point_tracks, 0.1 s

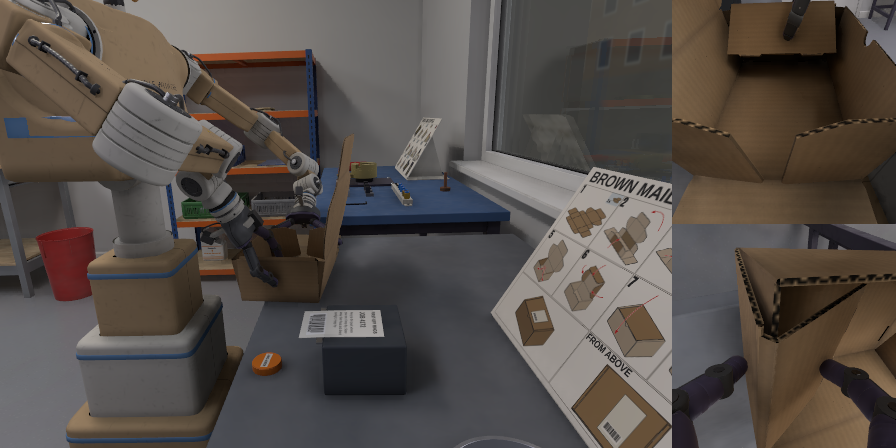R -123 88 835, 47 73 49, 5 -57 82, 57, tips 0 -37 146, 0 36 147. L -94 54 1028, -5 68 -73, -100 1 8, 126, tips 0 100 127, 0 -101 129. Base. Camera 364, -3 -96 -26
0: (239.6, 223.2, 0.776)
1: (271.1, 279.6, 0.803)
2: (277.5, 254.4, 0.867)
3: (0.000, -0.037, 0.146)
4: (0.000, 0.036, 0.147)
10: (302.6, 212.9, 1.116)
11: (268.5, 244.9, 1.034)
12: (326.4, 244.5, 1.022)
13: (0.000, 0.100, 0.127)
14: (0.000, -0.101, 0.129)
base: (0.000, 0.000, 0.000)

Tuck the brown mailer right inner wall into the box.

0: (239.7, 223.3, 0.777)
1: (271.2, 279.5, 0.804)
2: (277.5, 254.8, 0.866)
4: (0.000, 0.036, 0.146)
10: (305.6, 212.6, 1.117)
11: (270.9, 244.5, 1.038)
12: (328.5, 244.6, 1.022)
13: (0.000, 0.102, 0.126)
14: (0.000, -0.103, 0.128)
